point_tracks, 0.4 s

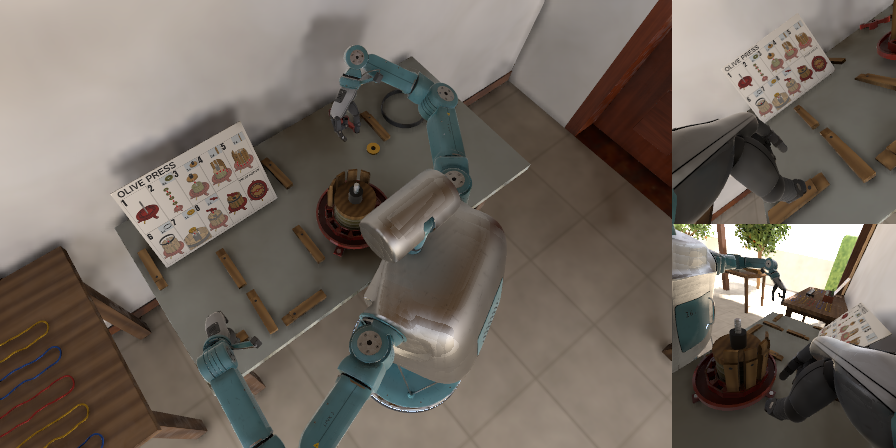R 44 -279 1405, 30 72 62, -77 57 -29, 20, tips 15 22 125, 15 71 125, 6 43 74. L -280 283 1213, 13 34 93, 57 74 -35, 30, tips 15 -15 124, 16 -78 125, 6 -43 75. Base. Camera 2107, 1 -43 -90
0: (337.8, 97.8, 1.330)
1: (354.2, 129.2, 1.411)
2: (344.4, 135.9, 1.399)
3: (0.015, 0.022, 0.125)
4: (0.015, 0.071, 0.125)
5: (0.006, 0.043, 0.074)
10: (212.4, 323.2, 1.101)
11: (234.3, 337.2, 1.204)
12: (225.0, 321.6, 1.222)
13: (0.015, -0.015, 0.124)
14: (0.016, -0.078, 0.125)
15: (0.006, -0.043, 0.075)
base: (0.000, 0.000, 0.000)

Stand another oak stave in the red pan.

0: (361.5, 81.5, 1.366)
1: (371.0, 114.3, 1.453)
2: (359.8, 118.5, 1.445)
10: (222.7, 324.9, 1.177)
11: (236.6, 341.6, 1.277)
12: (227.0, 327.3, 1.294)
